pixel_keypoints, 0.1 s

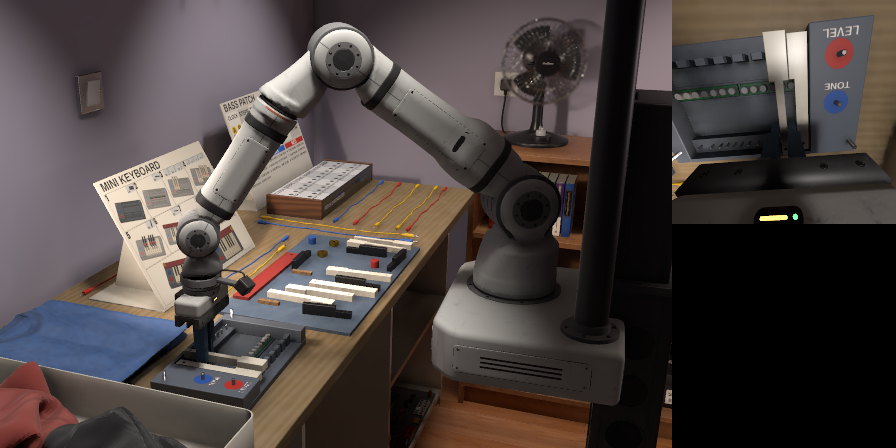R -229 226 1436, 0 95 32, -33 30 -89, 9. Base. Camera 718, 0 -95 -32

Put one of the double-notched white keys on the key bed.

R366601501372692499366698504 B500500500
